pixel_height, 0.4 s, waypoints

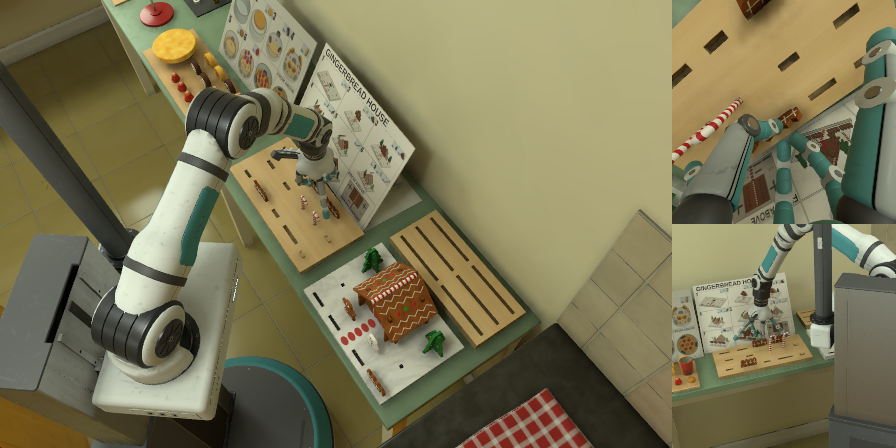R -131 1298 897, -7 99 12, 84 0 54, 15, tips 0 -16 147, 112 -36 129, 9 12 146, -9 12 146, -111 -36 131. Base. Camera 1370, -5 86 50, 100 6 0

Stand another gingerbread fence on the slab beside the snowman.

R315182053500500500501t500501500i500500501m500500500r500500500l498499498 B500500500
